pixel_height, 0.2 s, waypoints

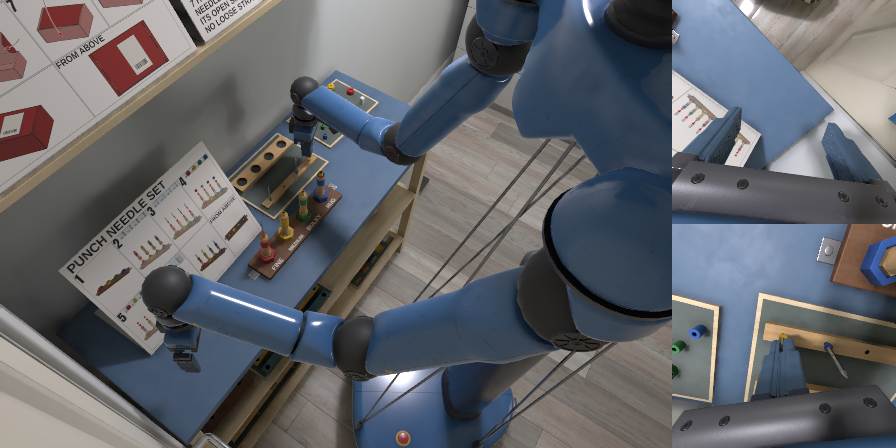R -54 1083 965, 0 100 0, -21 0 -98, 2. L -243 926 335, 0 100 0, -1 0 -100, 94. Base. Camera 1143, 2 84 55, 100 -3 0

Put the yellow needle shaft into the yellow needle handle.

R306148070500500500498 L196340216
